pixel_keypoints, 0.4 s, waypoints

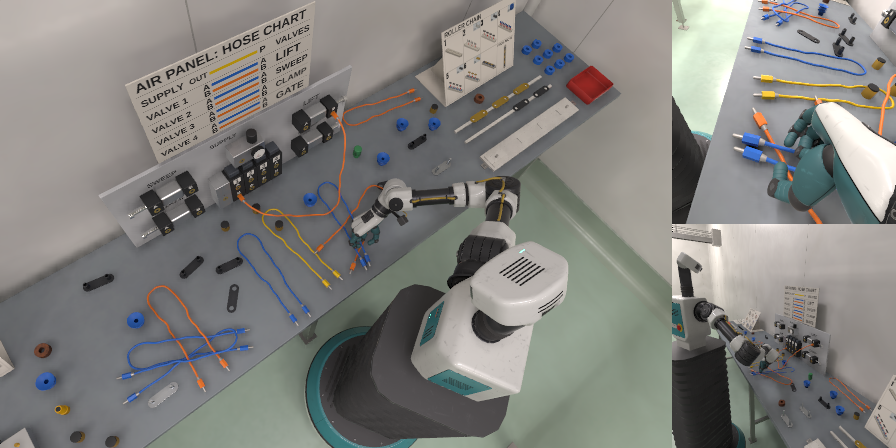R 94 75 1544, 1 72 70, -94 24 -23, 11, tips 18 28 106, 17 65 108, 7 43 74, -10 40 66, -22 39 59. Base. Camera 2301, 11 -42 -90

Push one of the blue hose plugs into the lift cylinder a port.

R529505513530541512525543513t500507497i501493497m500500498r500500498l500500499 B500500500
